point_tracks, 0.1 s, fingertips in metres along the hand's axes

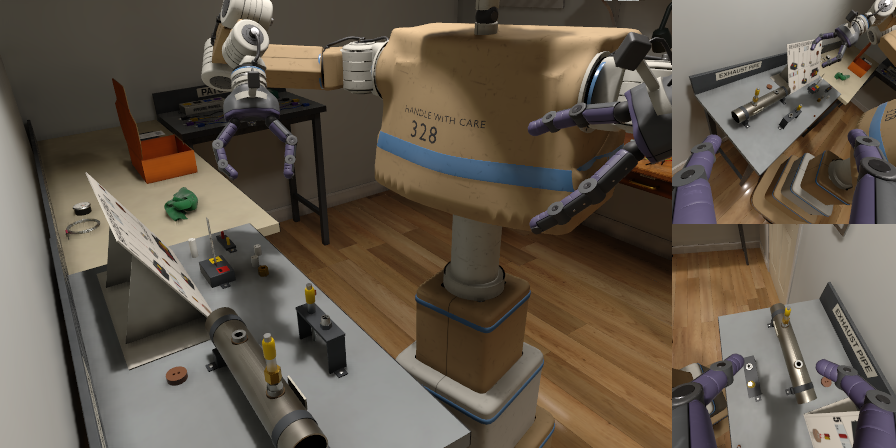R -127 -85 851, 13 96 -26, -98 8 -19, 73, tips 0 -49 146, 0 40 142. L 216 -56 550, -68 35 64, 22 -74 64, 126, tips 0 75 146, 0 -74 147. Base. Camera 660, -6 -90 -44
0: (250.3, 104.4, 0.882)
1: (285.4, 169.0, 0.860)
2: (227.8, 172.6, 0.842)
3 thumb: (0.000, -0.049, 0.146)
4 index: (0.000, 0.040, 0.142)
10: (665.5, 113.4, 0.473)
11: (539.4, 126.1, 0.597)
12: (543.5, 220.1, 0.503)
13 thumb: (0.000, 0.075, 0.146)
14 index: (0.000, -0.074, 0.147)
base: (0.000, 0.000, 0.000)

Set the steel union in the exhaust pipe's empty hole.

0: (247.4, 124.8, 0.846)
1: (278.3, 195.4, 0.835)
2: (230.1, 198.6, 0.817)
3 thumb: (0.000, -0.041, 0.143)
4 index: (0.000, 0.028, 0.131)
10: (665.8, 113.5, 0.473)
11: (539.6, 126.2, 0.596)
12: (543.6, 220.2, 0.503)
